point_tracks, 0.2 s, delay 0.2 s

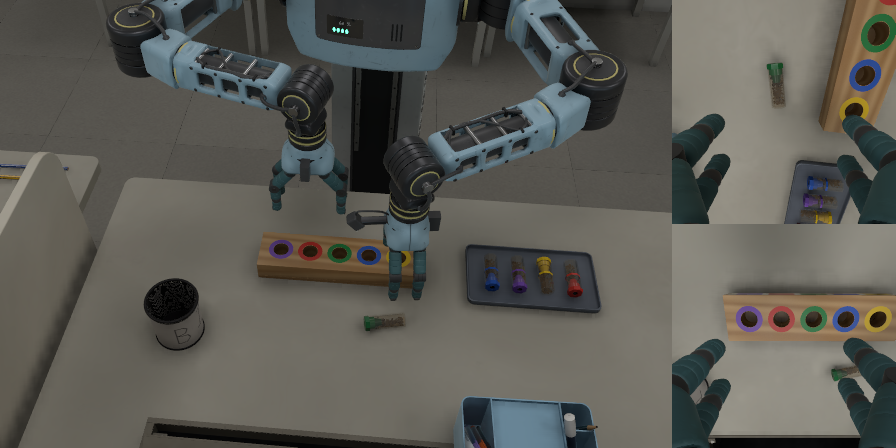R -44 -45 1179, 0 66 75, 100 6 -5, 91, tips 19 -53 131, 19 54 131, -19 54 131, -19 -54 131. L 107 66 1122, 0 65 76, -3 -76 65, 91, tips 19 53 131, 19 -54 131, -19 -54 131, -19 54 131. Base. Camera 1052, 0 -66 -75
0: (306.8, 144.4, 1.089)
1: (276.6, 194.8, 1.182)
2: (341.6, 198.5, 1.176)
3: (0.019, -0.053, 0.131)
4: (0.019, 0.054, 0.131)
5: (-0.019, 0.054, 0.131)
6: (-0.019, -0.054, 0.131)
10: (407.0, 215.0, 1.030)
11: (397.7, 237.4, 1.158)
12: (404.3, 292.1, 1.085)
13: (0.019, 0.053, 0.131)
14: (0.019, -0.054, 0.131)
15: (-0.019, -0.054, 0.131)
16: (-0.019, 0.054, 0.131)
base: (0.000, 0.000, 0.000)

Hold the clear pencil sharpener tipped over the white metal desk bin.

0: (306.8, 144.5, 1.089)
1: (282.8, 195.2, 1.182)
2: (335.4, 198.3, 1.177)
3: (0.019, -0.046, 0.130)
4: (0.019, 0.044, 0.132)
5: (-0.019, 0.044, 0.132)
6: (-0.019, -0.044, 0.132)
10: (403.2, 244.6, 1.084)
11: (395.6, 270.6, 1.200)
12: (400.0, 308.8, 1.148)
13: (0.019, 0.035, 0.131)
14: (0.019, -0.037, 0.131)
15: (-0.019, -0.037, 0.131)
16: (-0.019, 0.037, 0.131)
